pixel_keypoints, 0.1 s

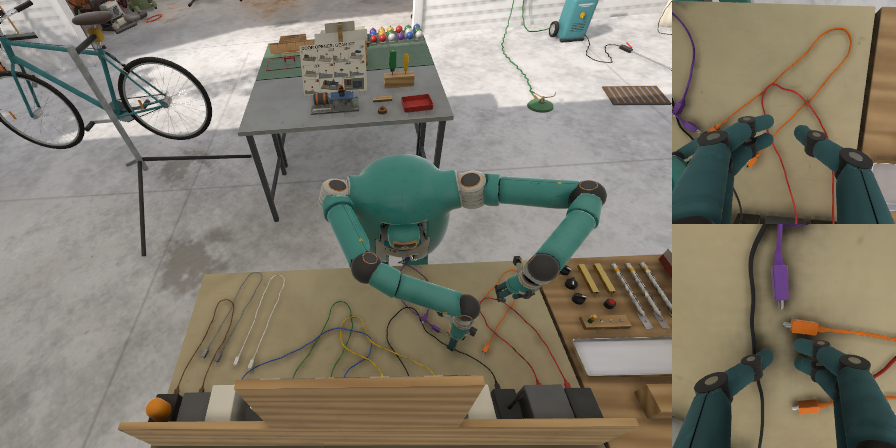R 397 381 1185, 13 63 77, 61 -66 44, 22, tips 0 -20 145, 12 19 146, -12 19 147. L 548 227 1135, 5 49 87, 100 -2 -5, 22, tips 0 20 145, 12 -19 146, -12 -19 146. Base. Camera 2038, -10 -67 -74

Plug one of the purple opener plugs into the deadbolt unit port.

R617643509610675506617657510t500499500i500500500m500500500 L687586500t500500500i500500500m500500500 B500500500
